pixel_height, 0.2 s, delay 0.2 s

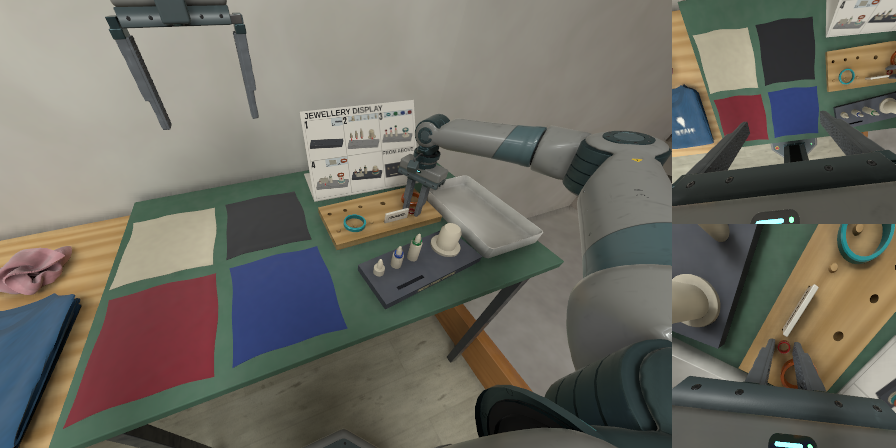R 247 527 633, 0 100 0, -68 0 73, 33. L -209 156 433, 0 100 0, 94 0 35, 128. Base. Head -20 43. Camera 566, 0 69 73, 100 0 0

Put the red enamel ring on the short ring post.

R411208039500500500496 B500500500
